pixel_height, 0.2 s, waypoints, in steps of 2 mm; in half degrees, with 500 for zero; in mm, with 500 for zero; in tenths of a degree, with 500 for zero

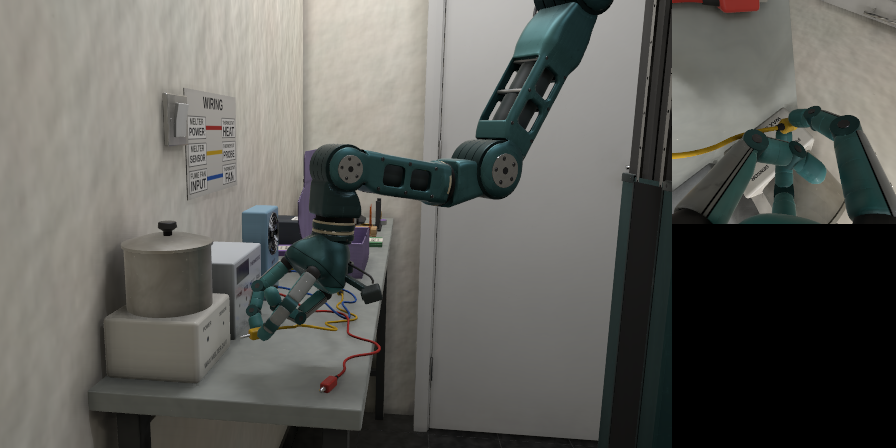R -90 264 713, -59 70 -40, -59 -71 -39, 21, tips 0 29 104, 13 7 150, -11 6 148. Base. Camera 1130, 0 17 99, 100 -1 0

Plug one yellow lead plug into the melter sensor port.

R264326433500511500485t500500500i484491489m514492491 B500500500
